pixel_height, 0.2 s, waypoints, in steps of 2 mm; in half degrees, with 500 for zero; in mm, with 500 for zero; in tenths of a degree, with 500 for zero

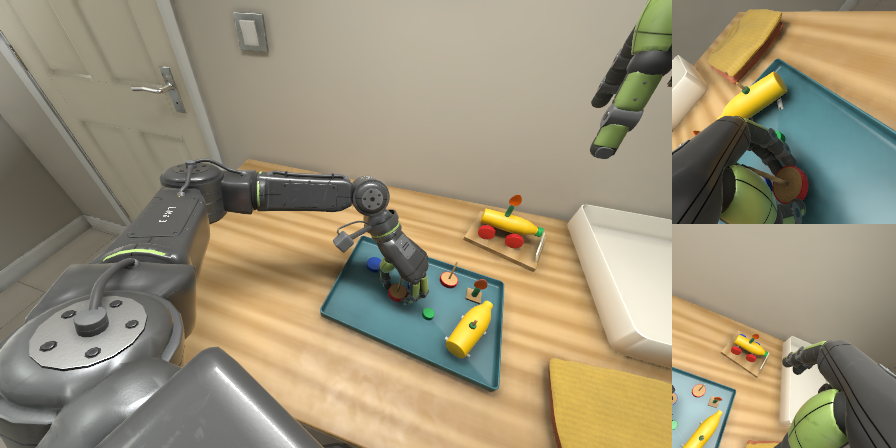R 241 104 242, 0 100 0, 61 0 79, 96, tips 15 -12 123, 24 105 124, 6 106 125, -10 40 66, -21 39 60. L 130 516 331, -1 100 0, -79 -1 62, 31, tips 15 -24 124, 24 -69 125, 6 -70 125, -10 -42 56, -22 -42 51. Base. Camera 1348, 0 70 72, 100 0 0

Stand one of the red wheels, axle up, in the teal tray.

R610116622t500500500i499500500m500500500r500500500l500500500 L397291414500500500485t501490498i499505499m500505498r500500500l500500500 B500500500
